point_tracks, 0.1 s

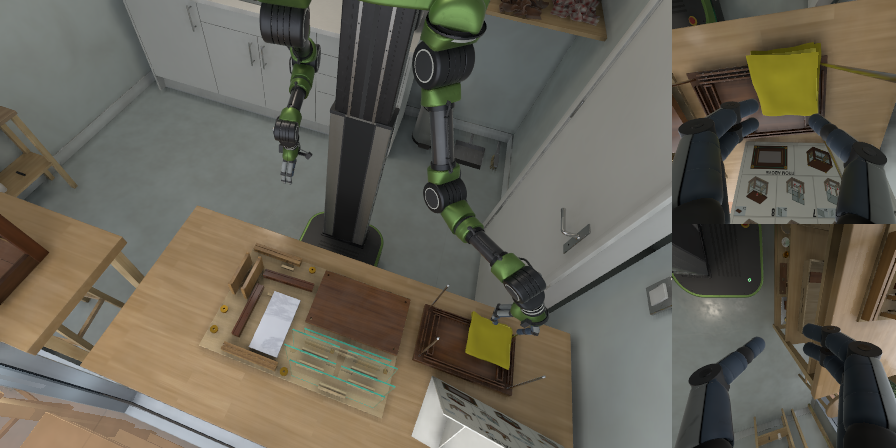R -186 -190 1405, -13 77 62, -18 60 -78, 42, tips 0 -30 146, 12 29 146, -12 29 146. L 527 307 1068, -6 53 84, 85 47 -24, 55, tips 0 36 145, 12 -36 147, -12 -36 147. Base. Camera 2038, 6 -55 -83
0: (289.9, 148.6, 1.331)
1: (290.6, 171.9, 1.429)
2: (286.4, 179.5, 1.381)
3: (0.000, -0.030, 0.146)
4: (0.012, 0.029, 0.146)
5: (-0.012, 0.029, 0.146)
10: (528.9, 311.2, 0.967)
11: (520.0, 330.6, 1.059)
12: (496.3, 317.2, 1.077)
13: (0.000, 0.036, 0.145)
14: (0.012, -0.036, 0.147)
15: (-0.012, -0.036, 0.147)
base: (0.000, 0.000, 0.000)

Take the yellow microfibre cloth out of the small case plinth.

0: (289.9, 148.6, 1.331)
1: (290.6, 172.0, 1.429)
2: (286.4, 179.5, 1.381)
10: (516.1, 318.5, 1.024)
11: (509.2, 336.9, 1.115)
12: (486.8, 324.1, 1.134)
13: (0.000, 0.037, 0.145)
